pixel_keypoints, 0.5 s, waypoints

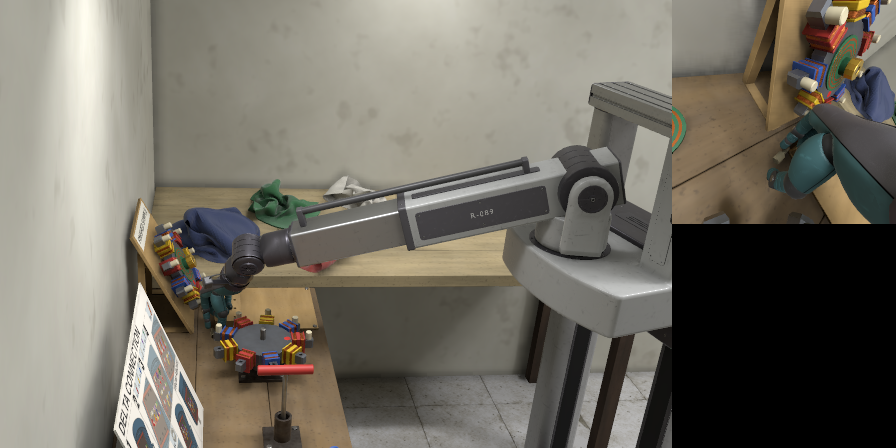R -275 229 1839, -7 96 27, -60 -26 76, 15, tips 15 23 122, 15 70 123, 6 36 87, -9 31 78, -18 33 70. Base. Camera 986, 7 -91 -40

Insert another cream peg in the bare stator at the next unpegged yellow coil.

R375581494381655506373650497t501507498i501493499m500499498r500500498l501500499 B501500500
